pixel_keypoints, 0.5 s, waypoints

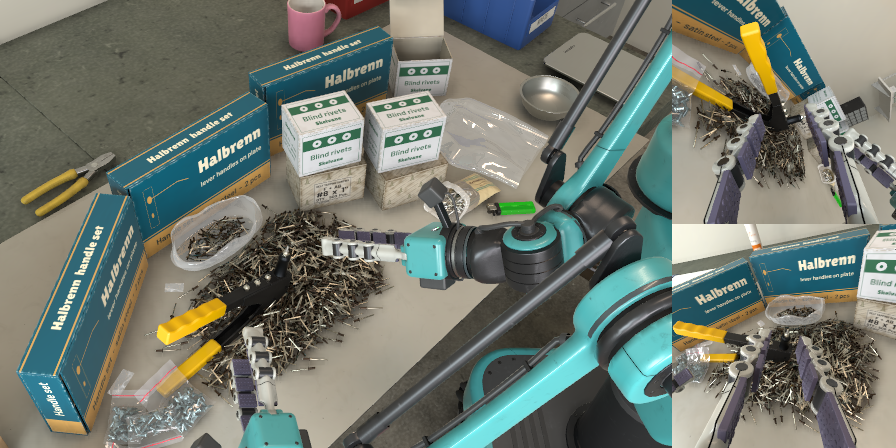R 11 25 942, -83 -5 55, 54 -25 80, 31. L -109 165 872, -25 -63 73, 33 -77 -55, 48. Camera 870, 4 -67 -74

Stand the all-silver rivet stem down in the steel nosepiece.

done
